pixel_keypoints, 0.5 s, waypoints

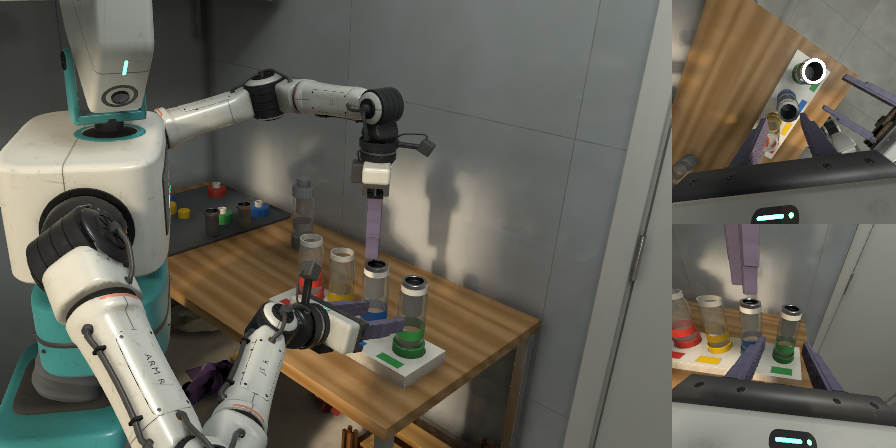R 75 159 1105, 65 4 76, 72 29 -63, 68. L 69 37 1195, -3 92 38, -9 38 -92, 59. Camera 1547, 4 -92 -38

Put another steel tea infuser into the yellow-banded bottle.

R498644500523622500562651500 L473392616
